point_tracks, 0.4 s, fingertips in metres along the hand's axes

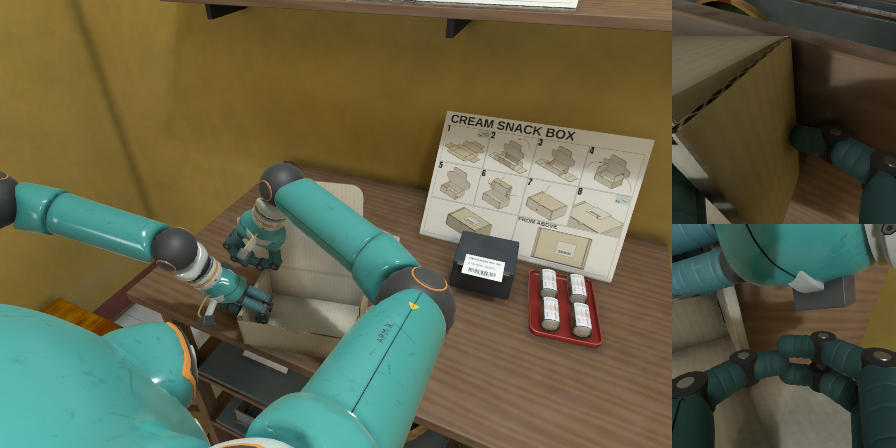R -173 75 863, -38 58 72, -87 -49 -6, 0, tips 0 -5 128, 12 4 130, -12 4 130. L -157 183 878, 47 60 65, -85 9 53, 10, tips 0 12 129, 12 -15 131, -12 -13 131. Base. Camera 676, -4 -80 -59
0: (263.1, 225.9, 0.777)
1: (252.0, 263.4, 0.864)
2: (243.0, 258.5, 0.863)
3 thumb: (0.000, -0.005, 0.128)
4 index: (0.012, 0.004, 0.130)
5 middle: (-0.012, 0.004, 0.130)
10: (218.4, 283.5, 0.801)
11: (251.2, 314.0, 0.886)
12: (262.3, 314.2, 0.871)
13 thumb: (0.000, 0.012, 0.129)
14 index: (0.012, -0.015, 0.131)
15 middle: (-0.012, -0.013, 0.131)
base: (0.000, 0.000, 0.000)

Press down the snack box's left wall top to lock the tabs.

0: (262.3, 235.7, 0.777)
1: (250.9, 272.3, 0.863)
2: (241.8, 267.5, 0.862)
4 index: (0.012, 0.003, 0.130)
5 middle: (-0.012, 0.003, 0.130)
10: (218.2, 283.5, 0.801)
11: (251.7, 314.0, 0.885)
12: (261.5, 314.2, 0.871)
13 thumb: (0.000, 0.011, 0.129)
14 index: (0.012, -0.014, 0.130)
15 middle: (-0.012, -0.010, 0.129)
base: (0.000, 0.000, -0.001)
